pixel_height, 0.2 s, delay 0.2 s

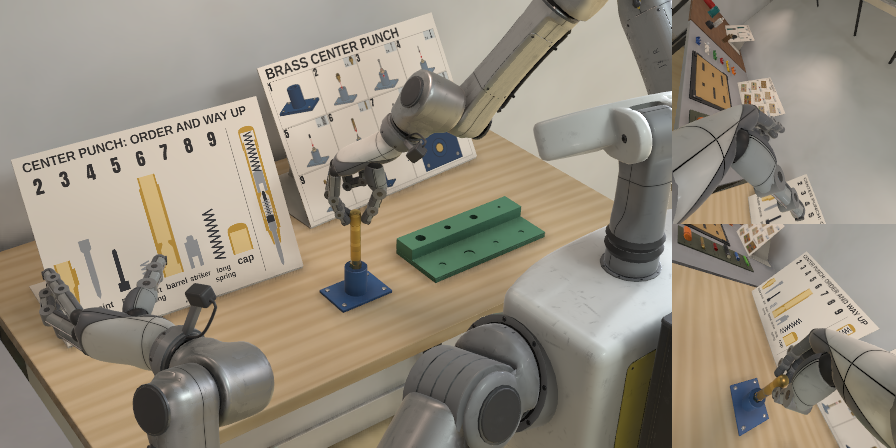R 26 920 1475, 0 100 0, -98 0 22, 13, tips 16 35 133, 26 65 135, 7 64 135, -11 47 60. L -266 710 1020, -22 -7 97, 97 -13 21, 104, tips 9 10 133, 25 -112 135, 6 -113 135, -11 -113 131. Base. Camera 1072, 0 54 84, 100 1 0

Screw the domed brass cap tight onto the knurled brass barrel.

R355214152500412500506t500498500i500503500m500504500r500500502 L105270362500500500500 B500500500
